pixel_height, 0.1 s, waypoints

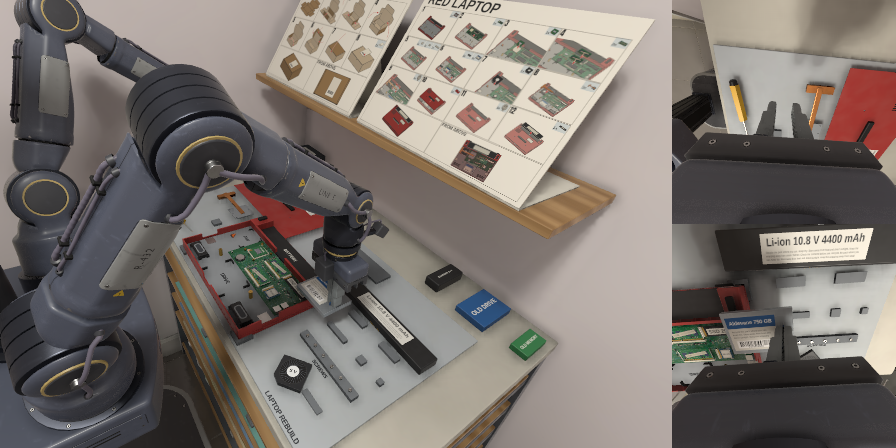R 49 530 528, 1 100 0, 60 0 -80, 1. L -345 517 975, 0 100 0, 81 0 59, 22. Base. Camera 620, 5 55 83, 100 -10 0

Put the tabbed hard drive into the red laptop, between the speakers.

R296283090499498500499 L200174103 B500500500
